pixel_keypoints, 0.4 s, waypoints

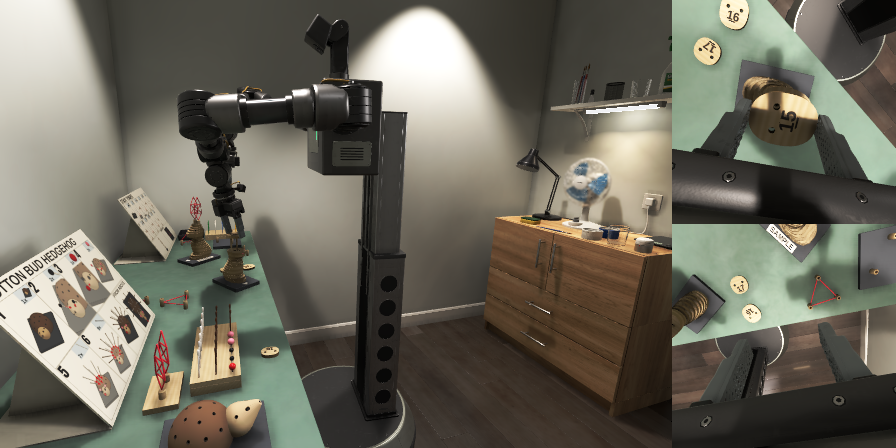R -434 -157 1398, -3 98 21, -34 -21 92, 66. L -346 29 1187, 14 91 39, 78 14 -62, 63. Base. Camera 480, 2 -98 -22

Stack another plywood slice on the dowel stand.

R391396499 L390475505405526508393521502 B500500500
